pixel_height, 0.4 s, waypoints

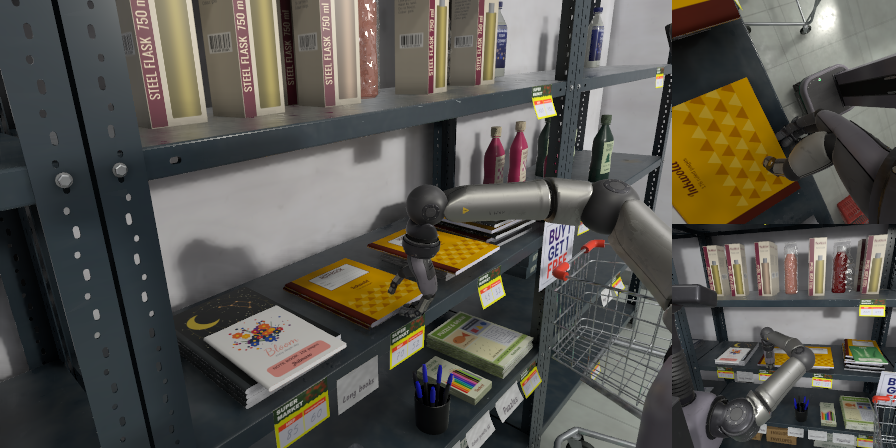R 101 426 798, -61 71 35, 61 70 -36, 27, tips 13 20 104, 18 60 106, 3 59 106, -11 59 102. Base. Camera 459, -2 32 95, 100 5 0

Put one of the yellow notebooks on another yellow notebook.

R398295036500500500499t500500500i500499499m500500500r500500500 B500500500
